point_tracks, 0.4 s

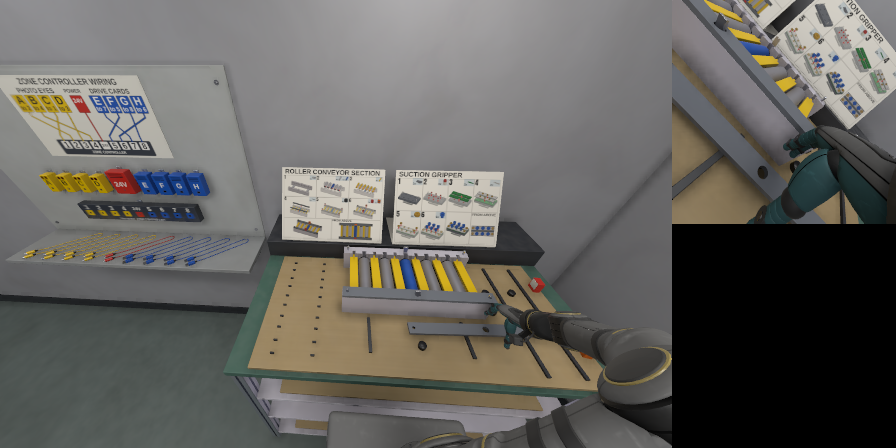R 468 302 651, 0 80 60, 3 -60 80, 81, tips 12 -10 103, 18 88 105, 3 88 106. Base. Camera 715, 0 -80 -60
0: (516.2, 302.6, 0.579)
1: (506.2, 344.8, 0.611)
2: (487.2, 311.1, 0.691)
3: (0.012, -0.010, 0.103)
4: (0.018, 0.088, 0.105)
5: (0.003, 0.088, 0.106)
base: (0.000, 0.000, 0.000)

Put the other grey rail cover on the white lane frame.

0: (514.9, 303.5, 0.583)
1: (505.1, 345.4, 0.614)
2: (486.4, 311.8, 0.695)
3: (0.012, -0.010, 0.104)
5: (0.003, 0.088, 0.105)
